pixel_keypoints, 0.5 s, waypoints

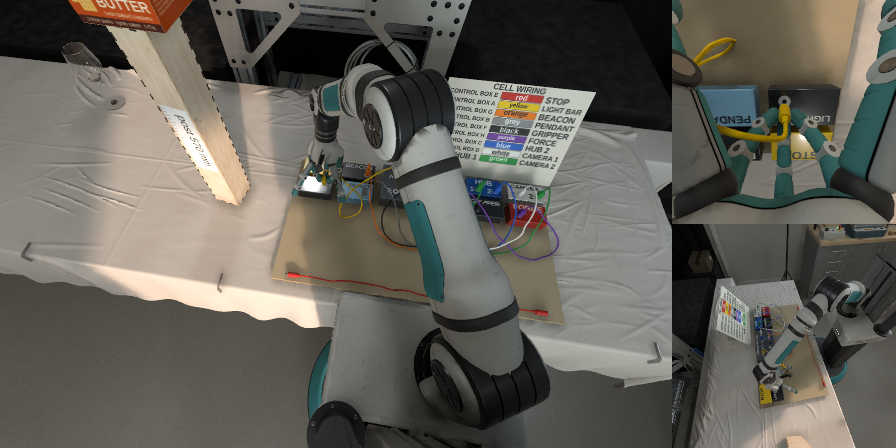R -36 -140 945, -5 65 75, -45 -69 57, 83, tips 0 -118 127, 112 -37 129, 9 9 148, -10 13 147, -10 -6 148. Base. Camera 869, 0 -47 -88

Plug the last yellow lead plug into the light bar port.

R488394505494451521482423505t500500500i500500500m490490493r500500500l511507493 B500500500
